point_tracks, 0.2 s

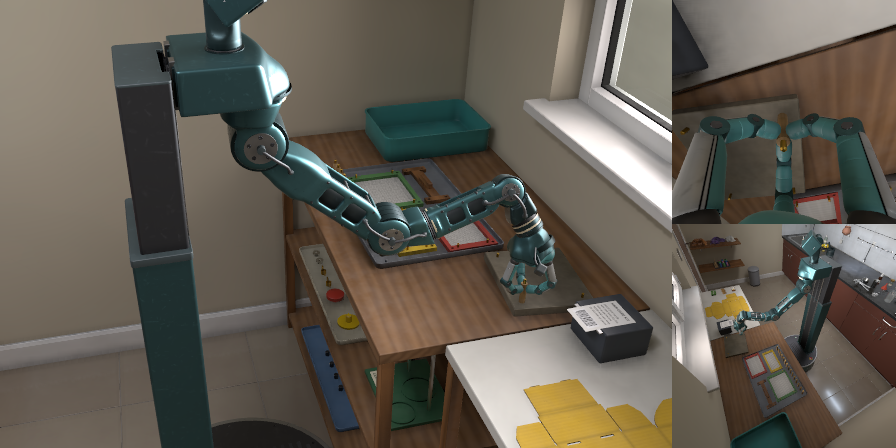R 411 147 1693, -2 85 53, -86 -29 42, 8, tips 0 -13 136, 10 6 136, -11 6 136. Base. Camera 1056, 0 -85 -52
0: (530.4, 244.3, 1.630)
1: (527.9, 291.9, 1.687)
2: (515.6, 287.7, 1.699)
3: (0.000, -0.013, 0.136)
4: (0.010, 0.006, 0.136)
5: (-0.011, 0.006, 0.136)
base: (0.000, 0.000, 0.000)

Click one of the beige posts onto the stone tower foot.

0: (523.1, 244.8, 1.630)
1: (520.4, 292.5, 1.687)
2: (508.8, 288.4, 1.699)
3: (0.000, 0.005, 0.121)
4: (-0.013, -0.008, 0.112)
5: (0.013, -0.008, 0.112)
